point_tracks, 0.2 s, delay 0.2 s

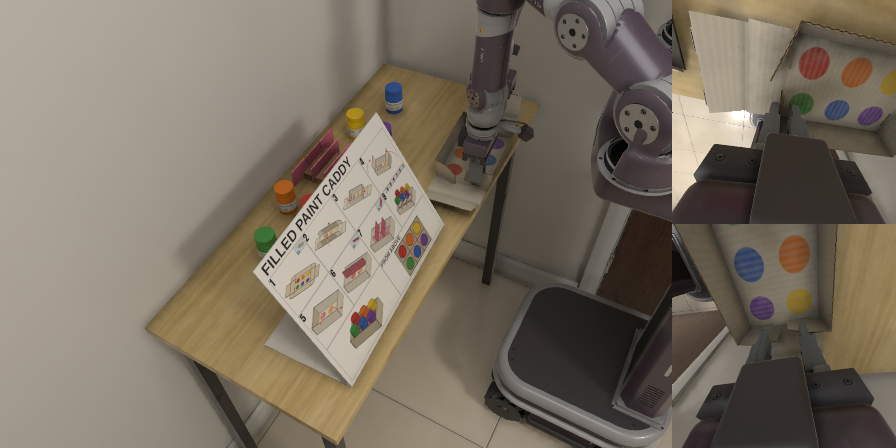R 369 -263 1385, 11 66 75, -88 -29 39, 41. L 317 -114 1291, 10 65 75, 47 -70 54, 16. Base. Camera 969, -10 -65 -75
0: (492.6, 71.4, 1.296)
1: (500.7, 116.6, 1.373)
2: (475.7, 111.1, 1.397)
10: (481.2, 131.2, 1.201)
11: (478.9, 167.1, 1.301)
12: (473.6, 177.5, 1.281)
base: (0.000, 0.000, 0.000)

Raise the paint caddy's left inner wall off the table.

0: (492.1, 73.5, 1.300)
1: (500.7, 118.6, 1.377)
2: (475.3, 113.1, 1.402)
10: (482.2, 121.7, 1.178)
11: (479.4, 160.0, 1.276)
12: (475.0, 168.5, 1.260)
